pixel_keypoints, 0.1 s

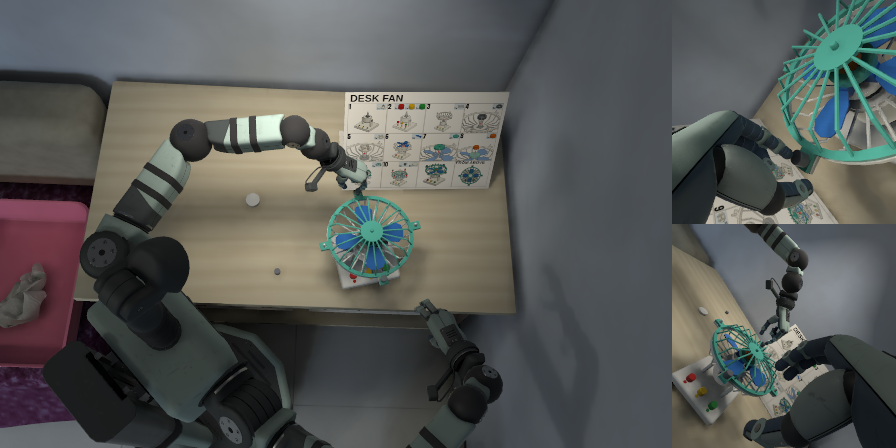R 190 209 1295, -21 0 98, -34 -94 -7, 52, tips 13 7 105, 20 72 105, 6 72 105, -8 34 55. L 39 -93 1532, -5 36 93, -99 -11 -1, 14, tips 13 -22 104, 12 -62 107, 5 -36 63, -8 -34 55. Base. Camera 1580, 5 -36 -93

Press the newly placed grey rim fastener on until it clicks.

R610661500593668500583625500t500500500i500500500m500500500r500500499 L518411499510442499520443499t500500500i500503499m500500500r500500500 B500500500
